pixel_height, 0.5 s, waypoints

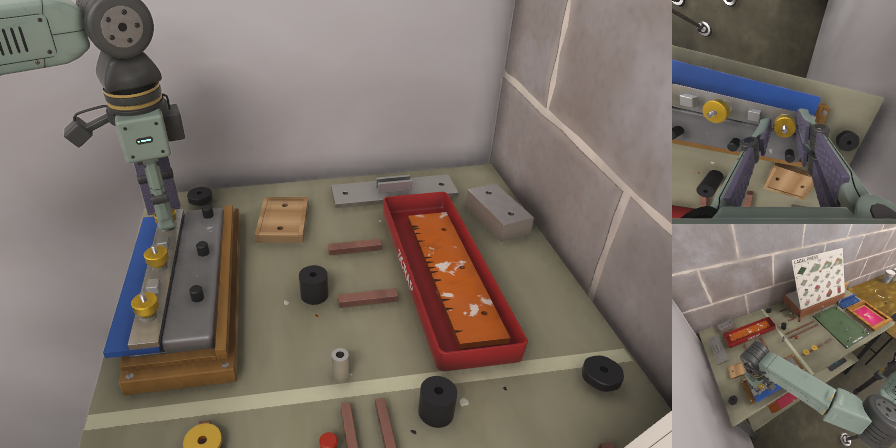R -243 404 603, 0 100 0, -35 0 94, 32. Base. Camera 484, -2 59 81, 100 3 0

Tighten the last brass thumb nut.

R162206081500628500486 B500500500
